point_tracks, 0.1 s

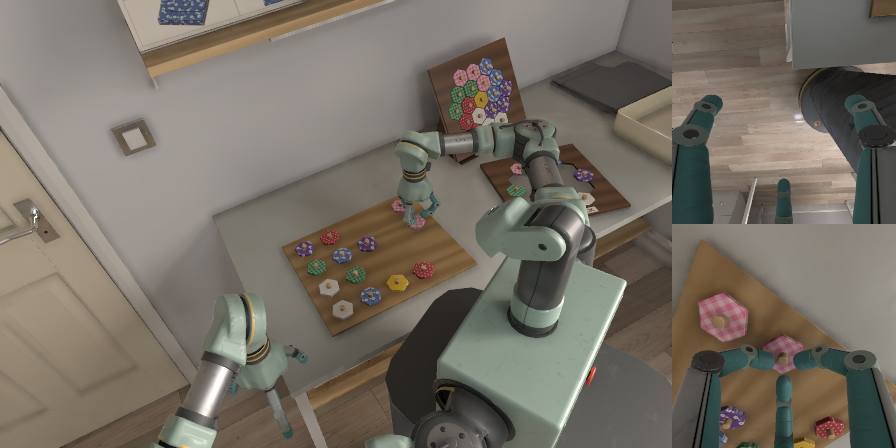R 224 -20 1337, 14 71 69, 52 54 -66, 23, tips 0 -19 132, 17 10 132, -17 10 132. L -116 312 887, 14 70 70, 61 -61 50, 142, tips 0 82 147, 71 -41 147, -71 -41 147. Base. Camera 1781, -14 -70 -70
0: (413.7, 183.5, 1.254)
1: (409.9, 212.0, 1.351)
2: (419.7, 220.2, 1.323)
3: (0.000, -0.019, 0.132)
4: (0.017, 0.010, 0.132)
5: (-0.017, 0.010, 0.132)
10: (256.9, 357.7, 0.803)
11: (301.1, 357.4, 0.927)
12: (242.4, 426.2, 0.846)
13: (0.000, 0.082, 0.147)
14: (0.071, -0.041, 0.147)
15: (-0.071, -0.041, 0.147)
base: (0.000, 0.000, 0.000)

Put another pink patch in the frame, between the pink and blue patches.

0: (413.7, 187.2, 1.262)
1: (409.9, 215.3, 1.360)
2: (419.5, 223.5, 1.331)
10: (256.9, 357.8, 0.803)
11: (301.0, 357.4, 0.927)
12: (242.3, 426.3, 0.846)
